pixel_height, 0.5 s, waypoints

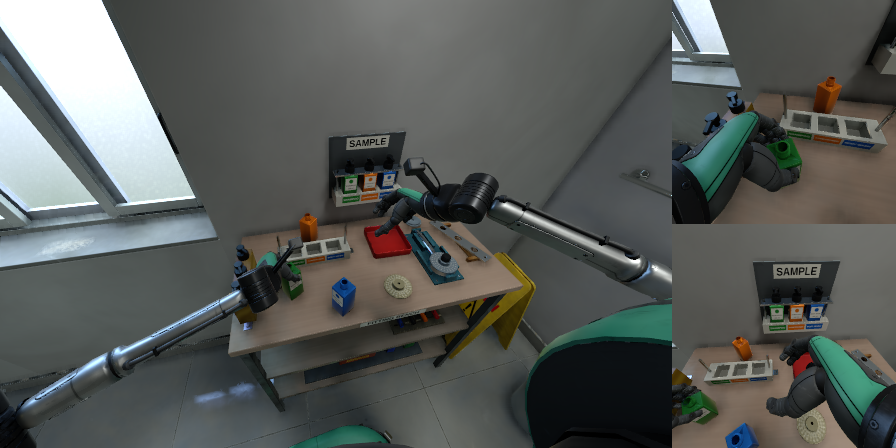R 110 346 414, -57 82 9, 15 0 99, 61, tips 15 8 124, 24 85 125, 6 85 125, -10 41 66, -22 39 60. L -120 506 385, 39 84 37, 68 0 -73, 41, tips 16 -17 124, 21 -73 125, 4 -73 125, -13 -73 121, -28 -70 109. Base. Camera 600, 1 65 76, 100 -1 0

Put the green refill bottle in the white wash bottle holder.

R379220254500500500501t500500500i500500500m500500500r500500500l500500500 L287260136500501500486t499490498i500506499m500503499r500502500l500500500 B500500500
